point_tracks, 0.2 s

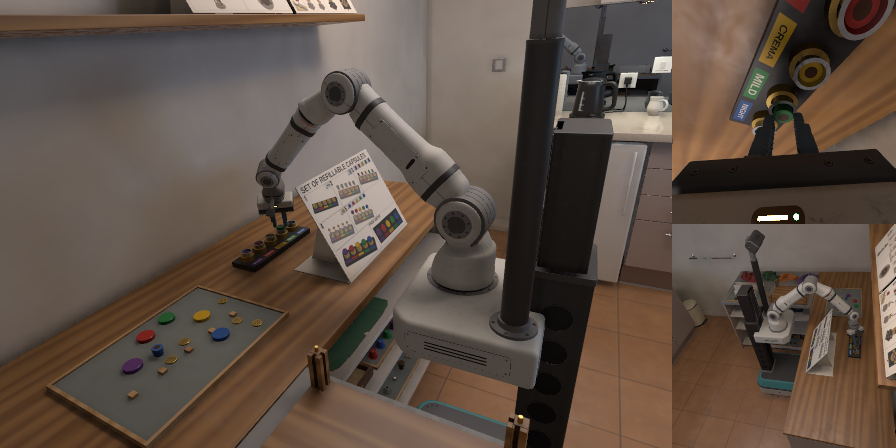R -188 -4 1421, 4 66 75, -99 10 -3, 24. Base. Camera 625, -8 -91 -40
0: (273.5, 196.7, 1.331)
1: (285.4, 221.2, 1.421)
2: (272.5, 222.5, 1.420)
base: (0.000, 0.000, 0.000)

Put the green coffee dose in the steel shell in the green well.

0: (273.8, 197.7, 1.333)
1: (287.8, 222.2, 1.424)
2: (270.4, 223.8, 1.422)
